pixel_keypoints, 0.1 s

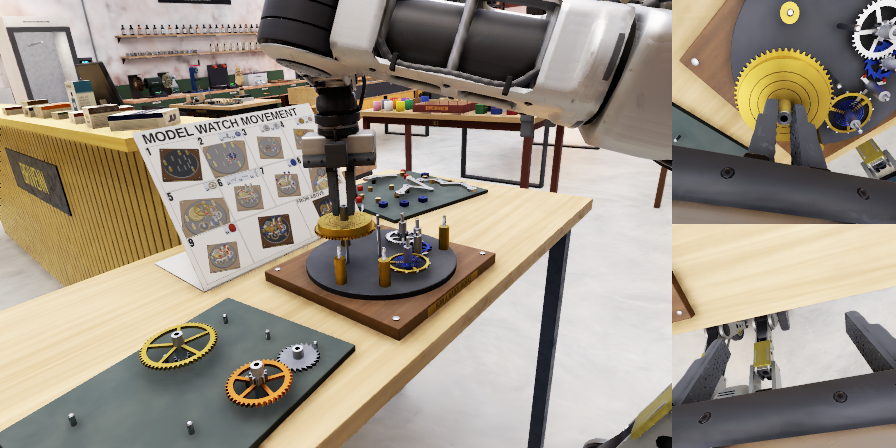R 392 -191 848, 7 93 35, 69 -30 66, 110. L 13 -28 719, 7 93 36, 99 -2 -16, 13. Base. Camera 363, -7 -93 -36

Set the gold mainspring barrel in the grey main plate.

R707253500 L502370502514478503502479501
